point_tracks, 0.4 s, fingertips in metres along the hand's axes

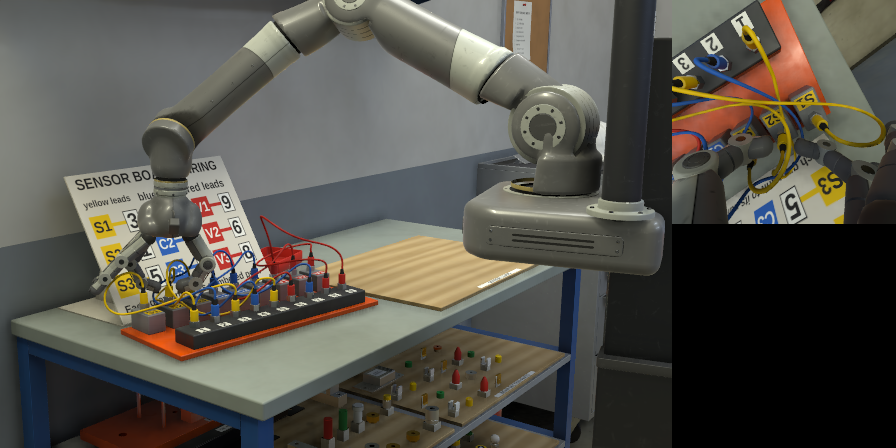R -304 120 1575, -6 98 19, -98 -2 -22, 24, tips 0 -25 158, 30 124 157, 0 23 160, -30 122 159. Base. Camera 506, 1 -98 -20
0: (168.8, 224.5, 1.552)
1: (179.7, 289.4, 1.580)
2: (154.7, 289.4, 1.570)
3 thumb: (0.000, -0.025, 0.158)
4 index: (0.030, 0.124, 0.157)
5 middle: (0.000, 0.023, 0.160)
6 ring: (-0.030, 0.122, 0.159)
base: (0.000, 0.000, 0.000)

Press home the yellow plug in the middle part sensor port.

0: (168.4, 227.7, 1.553)
1: (179.2, 292.5, 1.581)
2: (154.1, 292.4, 1.571)
5 middle: (0.000, 0.023, 0.161)
6 ring: (-0.030, 0.126, 0.156)
